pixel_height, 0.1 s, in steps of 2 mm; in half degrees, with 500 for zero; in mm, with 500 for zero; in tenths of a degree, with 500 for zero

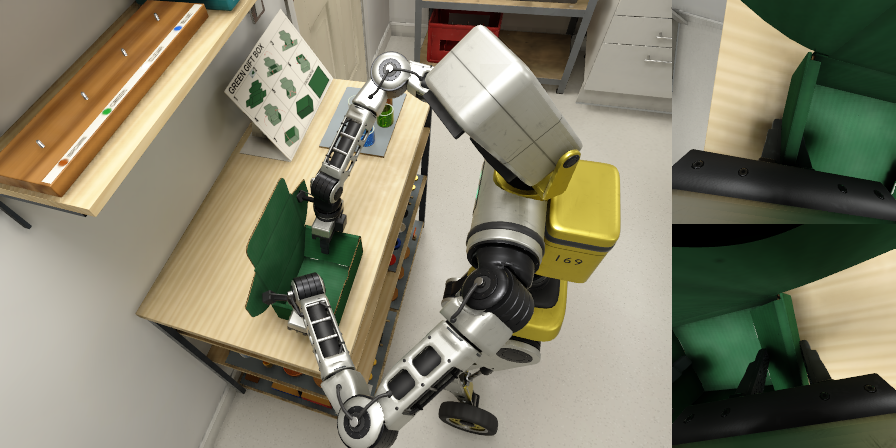R -147 989 622, -12 99 -9, 31 12 94, 44. L -212 1022 417, -23 97 7, 31 1 95, 9. Base. Camera 1892, -11 82 56, 99 13 0

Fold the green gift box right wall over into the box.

R330244441515501508495 L303319435500500500491 B500500500
